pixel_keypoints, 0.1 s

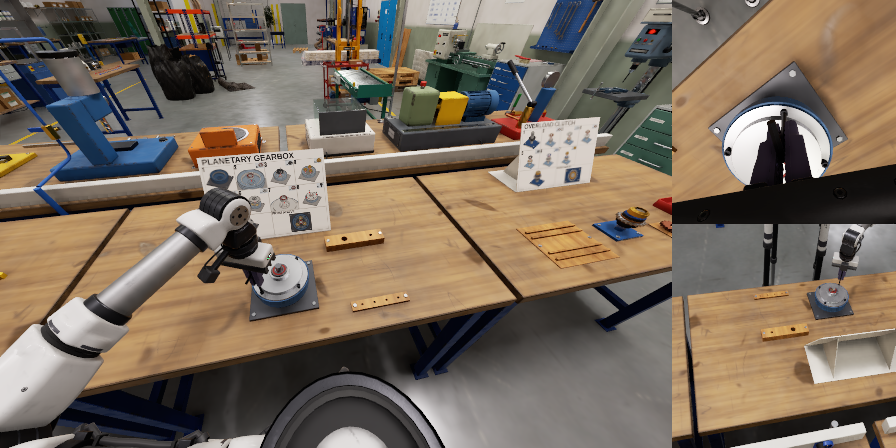R -195 138 550, 0 74 68, -98 -14 16, 5. Base. Camera 607, 0 -73 -68

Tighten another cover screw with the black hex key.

R406534499423584500417581499 B500500500
